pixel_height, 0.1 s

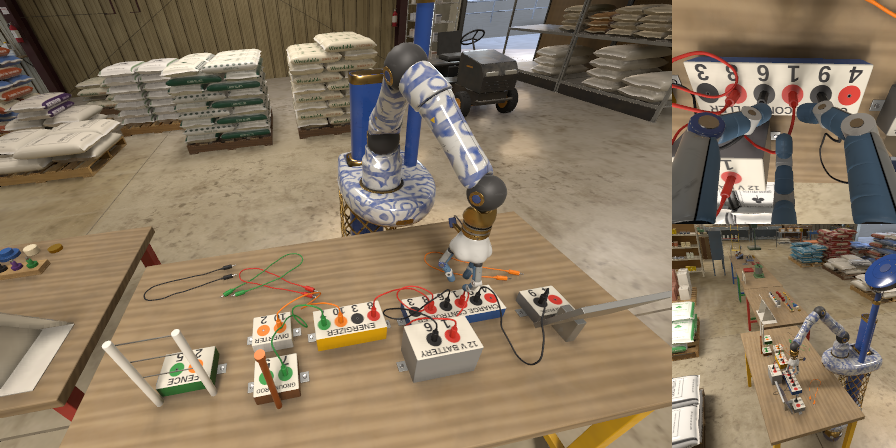R 285 585 529, -1 100 -1, 94 1 -34, 29, tips 0 -22 147, 19 11 146, -20 12 147. Base. Camera 714, -3 60 80, 100 6 0

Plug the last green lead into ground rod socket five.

R442272135499496506501t500500500i500500500m501500500
